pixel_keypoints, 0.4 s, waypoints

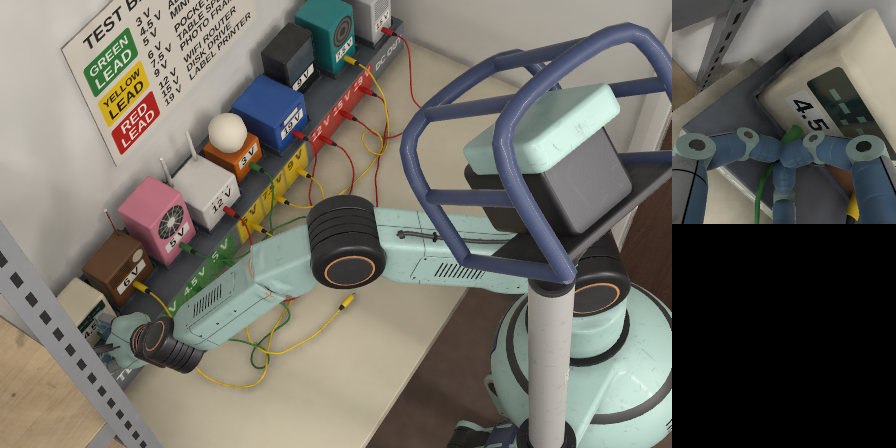R -402 202 1601, -61 6 79, 26 -93 27, 2, tips 0 -11 133, 5 3 129, -10 6 133. Base. Camera 1541, -7 -53 -84

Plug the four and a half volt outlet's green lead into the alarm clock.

R305674500273676500276662499t500506497i498499499m507496495 B500500500
